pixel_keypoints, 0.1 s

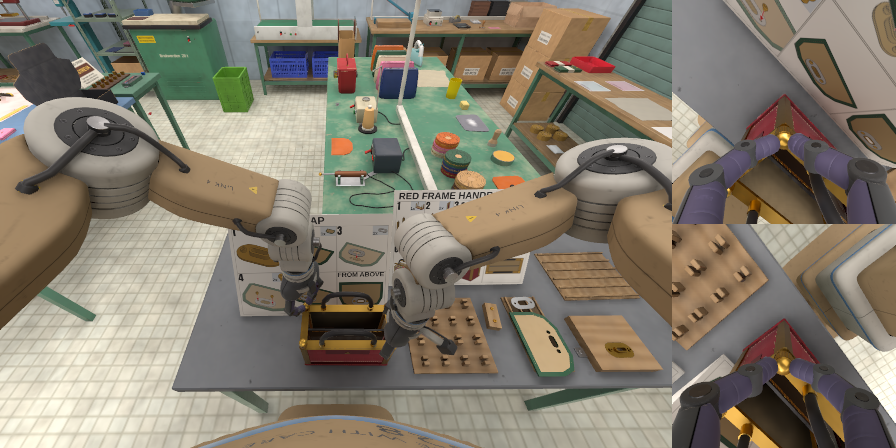R 122 248 539, 0 67 74, -65 57 -51, 9, tips 0 -13 144, 0 12 145. L -71 185 593, 0 67 74, 65 -57 51, 6, tips 0 12 144, 0 -11 145. Base. Head 0 48. Camera 729, 0 -67 -74

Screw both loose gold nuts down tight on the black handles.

R568642502560671494553678509t500522488i500467480 L464579504473616498466622509t500500501i500503499 B500500500
